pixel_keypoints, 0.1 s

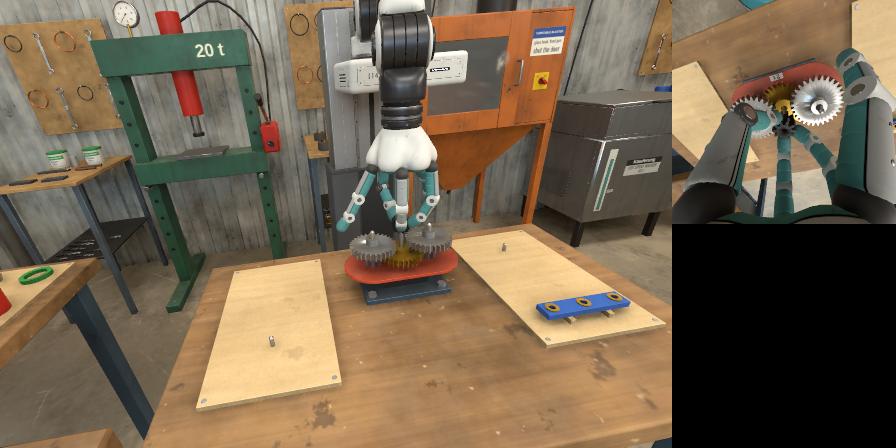R 108 -10 523, 8 90 43, 45 35 -82, 20, tips 0 -18 145, 89 -29 144, 11 15 146, -11 15 146, -95 -31 143. Base. Camera 350, -8 -90 -43

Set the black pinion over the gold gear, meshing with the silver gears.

R564396512559497500568505523t500515491i500500500m491489493r509487491l496498497 B500500500
